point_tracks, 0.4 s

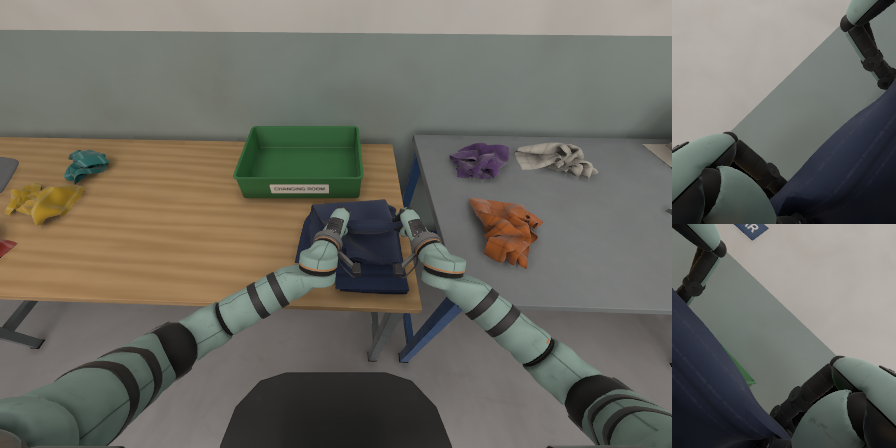R 162 -10 677, -15 -6 99, -16 -98 -8, 3, tips 14 24 104, 18 39 104, 3 39 106. L 25 -12 679, 18 -5 98, -20 98 8, 2, tips 13 -22 104, 18 -38 104, 4 -37 105. Base. Head 0 48. Camera 650, 0 -63 -78
0: (417.0, 221.6, 0.558)
1: (396.5, 223.3, 0.678)
2: (395.3, 215.0, 0.676)
3: (0.014, 0.024, 0.104)
4: (0.018, 0.039, 0.104)
5: (0.003, 0.039, 0.106)
10: (336.8, 220.0, 0.561)
11: (343.6, 222.5, 0.680)
12: (345.3, 214.3, 0.678)
13: (0.013, -0.022, 0.104)
14: (0.018, -0.038, 0.104)
15: (0.004, -0.037, 0.105)
base: (0.000, 0.000, 0.000)
head: (-0.001, 0.839)

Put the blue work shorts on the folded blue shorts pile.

0: (415.8, 240.1, 0.567)
1: (395.6, 238.4, 0.686)
2: (394.5, 231.1, 0.684)
3: (0.017, 0.057, 0.088)
4: (0.014, 0.017, 0.090)
5: (0.005, 0.026, 0.098)
10: (337.0, 238.5, 0.569)
11: (343.6, 237.7, 0.688)
12: (345.1, 230.5, 0.687)
13: (0.016, -0.056, 0.089)
14: (0.014, -0.017, 0.091)
15: (0.005, -0.026, 0.098)
head: (-0.002, 0.839)
